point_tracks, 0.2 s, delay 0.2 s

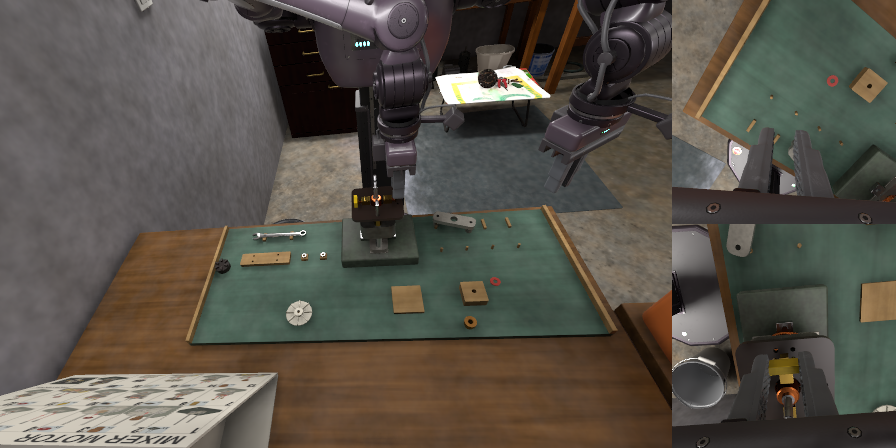R 121 -73 634, 12 66 74, -3 75 -67, 23. L 369 -71 535, 12 66 74, -87 42 -24, 16. Base. Camera 623, -13 -66 -74
0: (397.7, 132.7, 0.545)
1: (395.5, 178.7, 0.648)
2: (397.6, 193.4, 0.620)
10: (591.7, 113.9, 0.447)
11: (550.2, 184.3, 0.531)
12: (565.5, 175.8, 0.539)
base: (0.000, 0.000, 0.000)

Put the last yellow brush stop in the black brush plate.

0: (398.6, 136.2, 0.551)
1: (396.3, 182.4, 0.652)
2: (398.4, 195.3, 0.626)
10: (591.6, 113.8, 0.446)
11: (550.2, 184.3, 0.531)
12: (565.6, 175.8, 0.539)
